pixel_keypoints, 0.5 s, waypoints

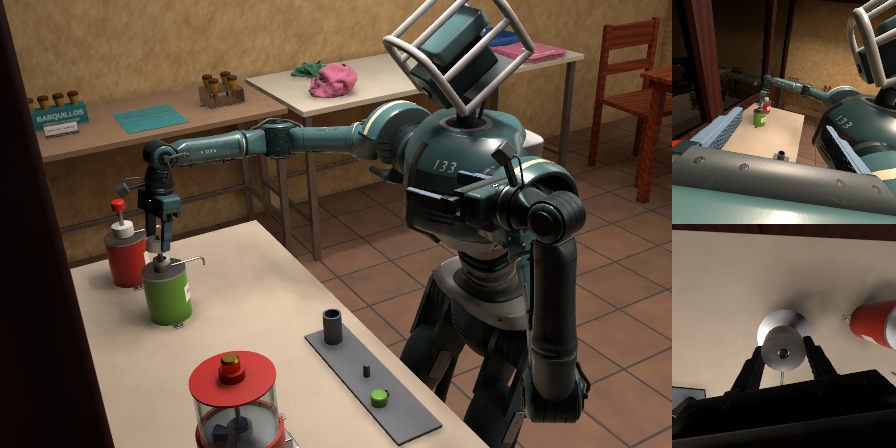R -416 42 1657, -9 95 31, -70 -28 65, 52. L 164 -59 1117, -66 -24 71, 75 -26 61, 110. Base. Camera 1751, -5 -89 -44

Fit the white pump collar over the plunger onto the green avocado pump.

R318458496331535504316524501
